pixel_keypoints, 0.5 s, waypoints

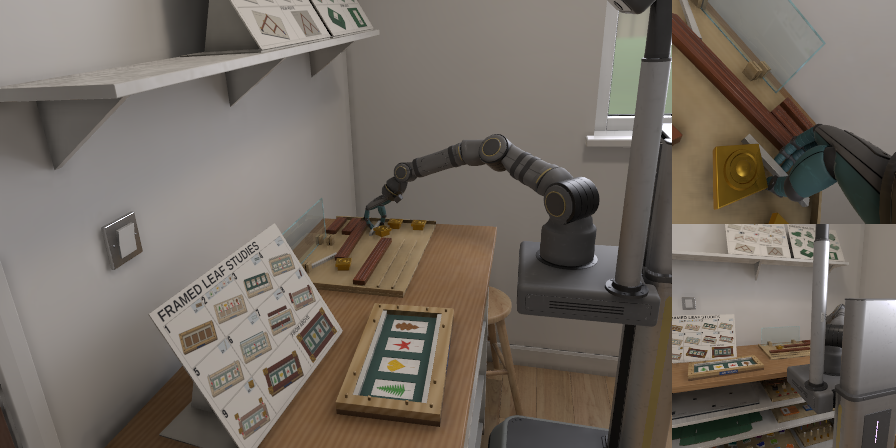R 136 7 1849, 7 93 36, -94 -5 33, 17, tips 13 25 105, 18 54 105, 4 54 105. Base. Camera 702, -7 -93 -36

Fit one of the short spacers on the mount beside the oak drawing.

R537451500542502501536501499t500508500i500492500m500494500
